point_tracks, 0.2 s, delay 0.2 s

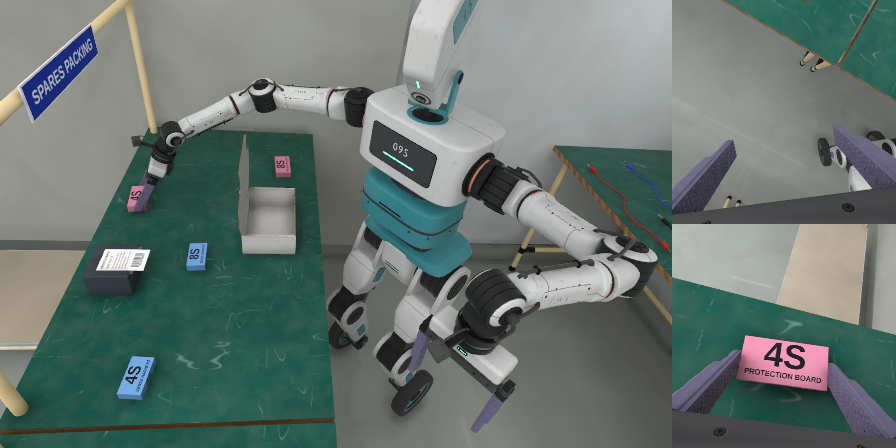R -638 -94 1409, -57 68 46, -19 -65 73, 110. L 191 295 751, -10 76 65, -66 -54 53, 128. Base. Camera 927, 10 -75 -65
0: (154.3, 167.3, 1.354)
1: (137.6, 206.8, 1.361)
2: (143.0, 182.8, 1.456)
10: (464.4, 353.1, 0.674)
11: (412.5, 361.6, 0.790)
12: (479.8, 424.7, 0.712)
base: (0.000, 0.000, 0.000)

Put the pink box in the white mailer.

0: (153.4, 164.2, 1.345)
1: (136.6, 203.7, 1.353)
2: (142.0, 180.2, 1.446)
